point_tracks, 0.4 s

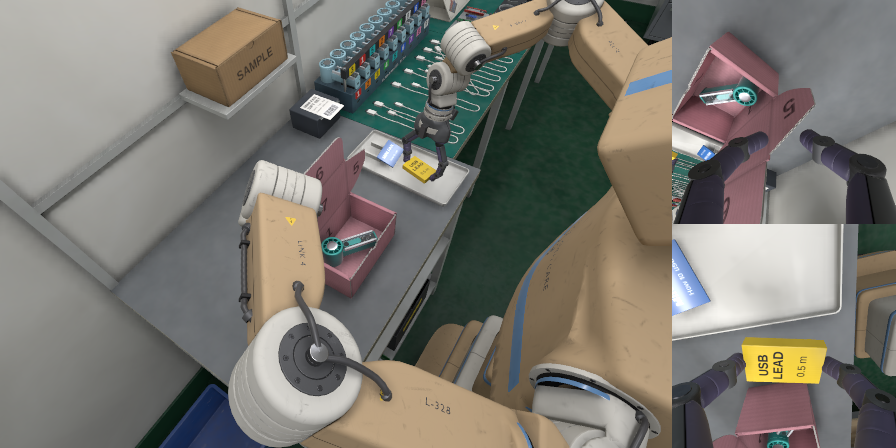R 211 -144 982, -9 68 73, 65 59 -47, 69, tips 0 -43 146, 0 42 146. L -92 25 743, -1 20 98, -98 21 -6, 30, tips 0 23 146, 0 -23 147. Base. Camera 1644, -7 -58 -81
0: (432.2, 124.5, 0.894)
1: (406.1, 156.6, 1.003)
2: (433.0, 175.2, 0.961)
3: (0.000, -0.043, 0.146)
4: (0.000, 0.042, 0.146)
10: (278.8, 223.8, 0.625)
11: (273.9, 239.2, 0.741)
12: (299.6, 233.6, 0.744)
13: (0.000, 0.023, 0.146)
14: (0.000, -0.023, 0.147)
base: (0.000, 0.000, 0.000)

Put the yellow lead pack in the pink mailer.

0: (411.4, 146.5, 0.843)
1: (390.2, 175.8, 0.955)
2: (405.3, 197.1, 0.913)
3: (0.000, -0.033, 0.145)
4: (0.000, 0.028, 0.145)
10: (278.6, 224.0, 0.625)
11: (273.6, 239.4, 0.741)
12: (299.6, 233.7, 0.744)
14: (0.000, -0.023, 0.146)
base: (0.000, 0.000, -0.001)
